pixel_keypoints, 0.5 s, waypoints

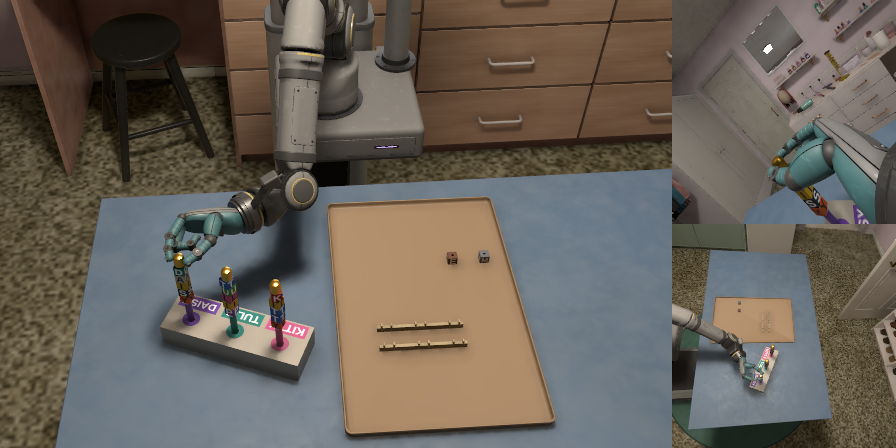R -221 47 1120, -28 70 -65, -96 -21 19, 5, tips 12 27 104, 13 53 105, 6 36 54. Base. Camera 1852, 0 -70 -71

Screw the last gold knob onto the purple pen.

R304475491353543512334557496t500499500i500499499m500500500 B500500500
